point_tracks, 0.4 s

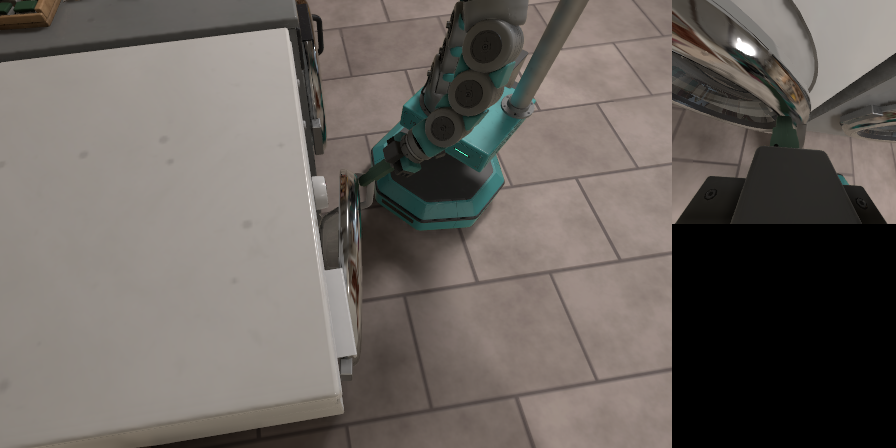R 66 -99 860, -63 37 69, -19 -93 32, 0. Camera 1277, -3 -46 -89
0: (403.7, 153.1, 0.777)
1: (364.9, 183.2, 0.856)
2: (363.0, 175.3, 0.863)

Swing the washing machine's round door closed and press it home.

0: (385.2, 153.4, 0.779)
1: (347.1, 182.2, 0.858)
2: (345.6, 174.3, 0.864)
